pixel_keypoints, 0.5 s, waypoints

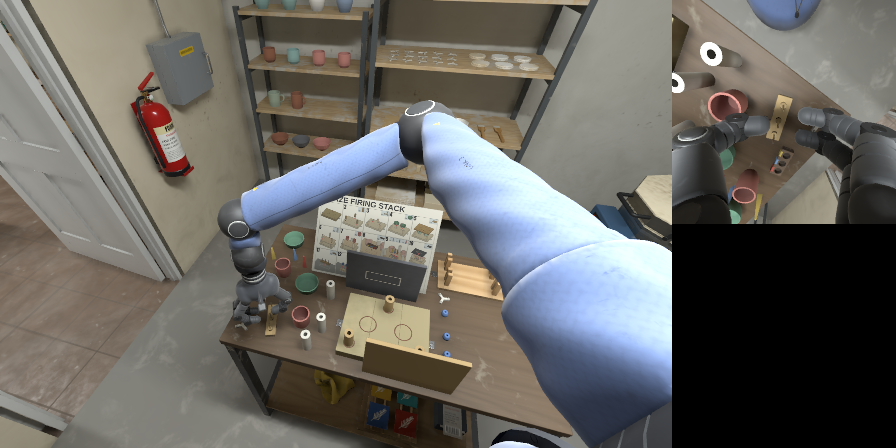R -206 265 875, 0 75 66, -96 20 -22, 31, tips 0 -28 159, 15 25 160, -15 25 160. Base. Camera 905, 0 -73 -68

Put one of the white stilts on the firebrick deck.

R393602555409632553396639552t500500500i500500500m500500500 B500500500
